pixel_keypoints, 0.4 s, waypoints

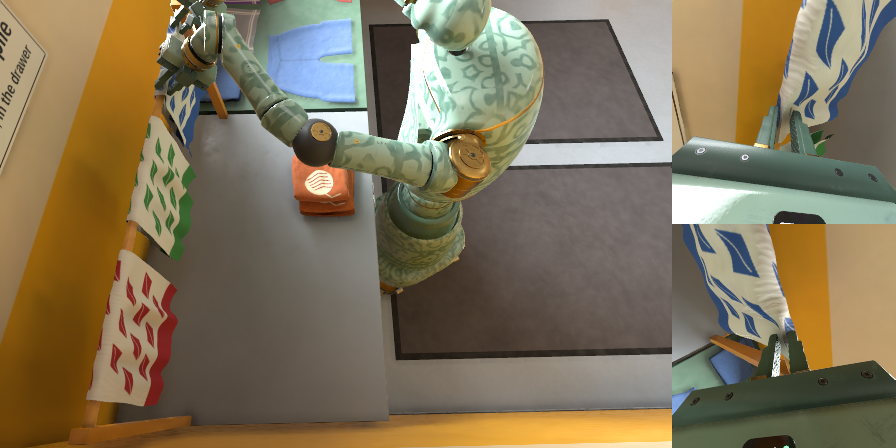R -391 -495 956, -76 29 58, -65 -31 -69, 13. L -390 -315 877, -76 28 58, 64 29 71, 19. Base. Camera 1896, -1 -41 -91

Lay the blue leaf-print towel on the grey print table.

R370158501348209498338199504 L359251499337298497324287502 B500500500
